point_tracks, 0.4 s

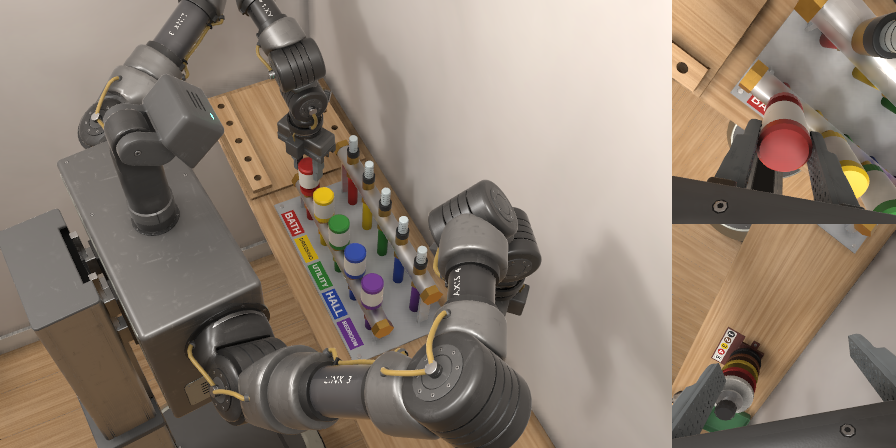R 217 148 1167, 1 59 81, 34 -76 55, 110. L -57 -114 1626, 1 59 81, 78 49 -37, 40. Base. Camera 1422, -1 -59 -81
0: (495.1, 280.8, 1.070)
1: (471.6, 362.1, 1.131)
2: (492.8, 288.3, 1.203)
10: (304.7, 127.1, 1.529)
11: (318.7, 174.4, 1.615)
12: (296.0, 160.5, 1.638)
base: (0.000, 0.000, 0.000)

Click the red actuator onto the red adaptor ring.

0: (495.1, 280.7, 1.070)
1: (471.6, 362.0, 1.132)
2: (492.8, 288.3, 1.203)
10: (305.2, 132.4, 1.542)
11: (317.3, 177.8, 1.629)
12: (298.4, 166.3, 1.648)
